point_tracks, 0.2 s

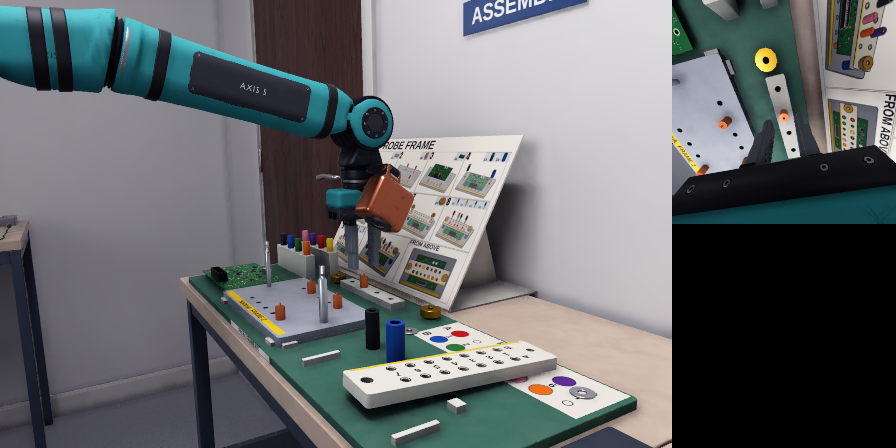R 46 60 868, 3 99 16, 88 -10 46, 28. Camera 265, -3 -99 -16
0: (360.8, 187.3, 0.849)
1: (349.9, 260.9, 0.857)
2: (374.8, 257.1, 0.879)

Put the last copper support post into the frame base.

0: (361.1, 197.2, 0.851)
1: (350.2, 270.5, 0.859)
2: (375.0, 266.4, 0.881)
